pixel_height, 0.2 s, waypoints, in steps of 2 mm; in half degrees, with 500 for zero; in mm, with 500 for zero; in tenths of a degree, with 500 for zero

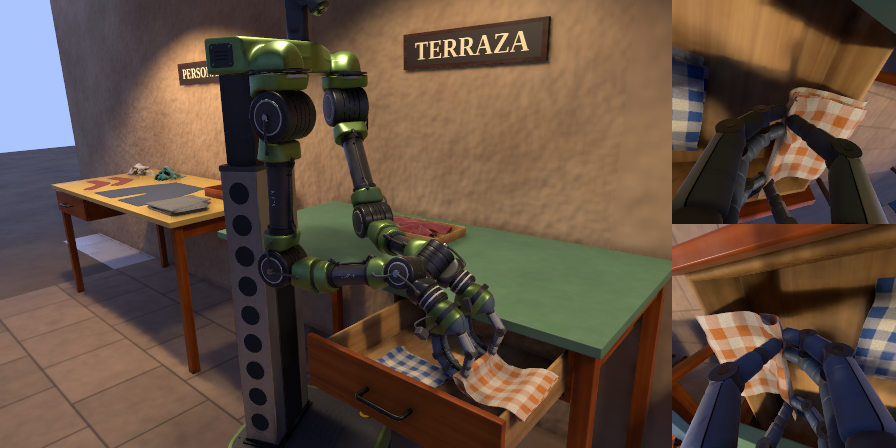R 240 586 937, 26 95 -19, -64 31 71, 0, tips 0 -11 146, 12 6 147, -12 5 147. L 321 586 1020, 23 95 -21, 80 -31 -51, 0, tips 0 12 145, 12 -5 146, -12 -5 147. Base. Camera 1355, -1 26 96, 100 4 0

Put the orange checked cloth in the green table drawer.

R452374374502500503500t500522489i500484493m500482491 L479353375502500503500t500481491i500514493m500517491 B500500500
